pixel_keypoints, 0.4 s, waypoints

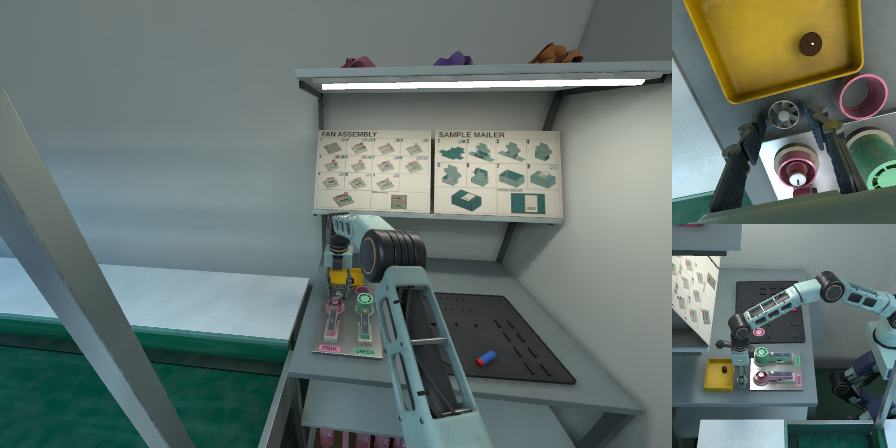R 8 250 842, -1 91 41, 99 5 -9, 54. Camera 604, 0 -91 -42

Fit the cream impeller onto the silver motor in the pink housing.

R501559500494597499508599502
